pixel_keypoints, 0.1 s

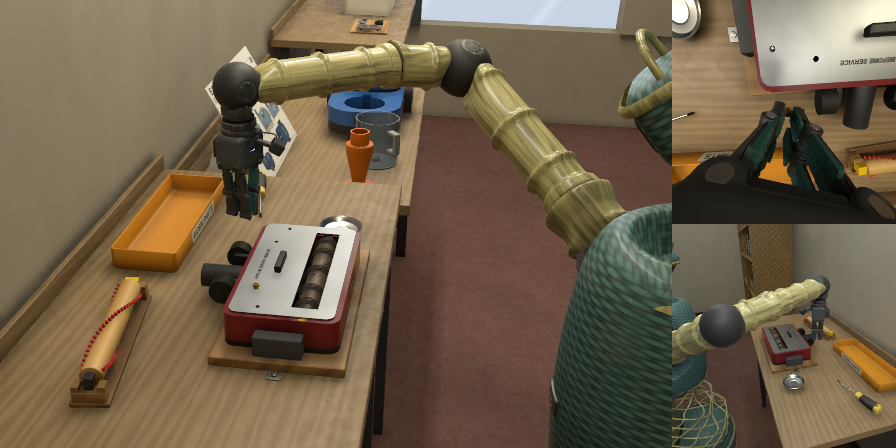R -176 -34 1559, -1 90 44, -47 38 -80, 10. Camera 744, 2 -90 -44

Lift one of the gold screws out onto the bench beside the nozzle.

R396384513404470510393475516
